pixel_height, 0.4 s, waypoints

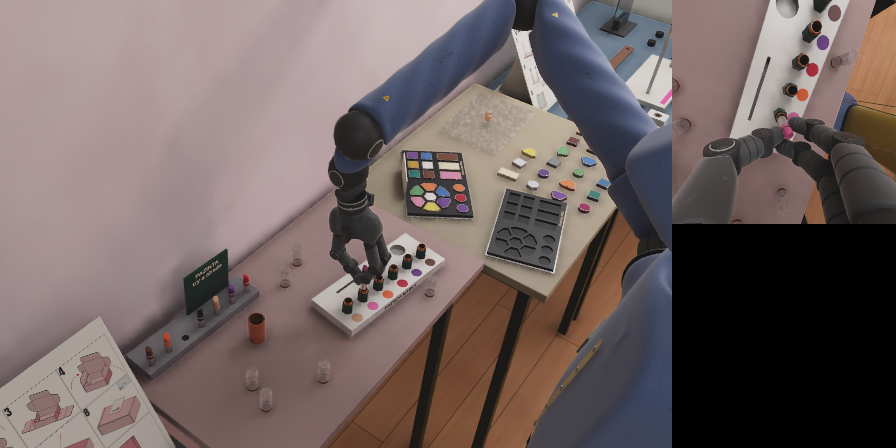R 101 1104 1092, 16 99 -6, 87 -17 -46, 0, tips 0 -11 175, 15 14 179, -15 0 173. Camera 1211, 3 66 75, 100 -4 0

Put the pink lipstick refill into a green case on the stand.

R361274101t500520490i500474487m500493496
